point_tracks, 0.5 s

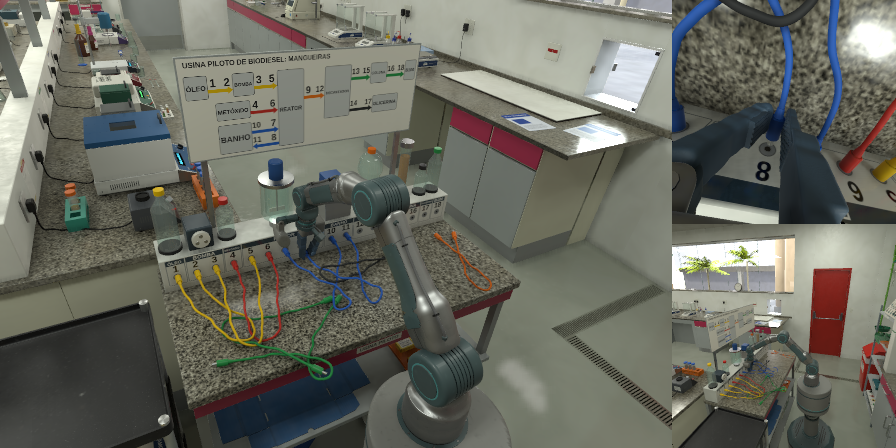R -111 104 1478, -10 76 64, -89 22 -40, 16. Base. Camera 962, 4 -83 -55
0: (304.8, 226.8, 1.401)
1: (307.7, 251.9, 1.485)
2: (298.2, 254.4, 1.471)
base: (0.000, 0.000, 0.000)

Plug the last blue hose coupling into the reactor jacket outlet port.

0: (303.0, 224.1, 1.414)
1: (306.0, 250.9, 1.490)
2: (298.6, 252.8, 1.479)
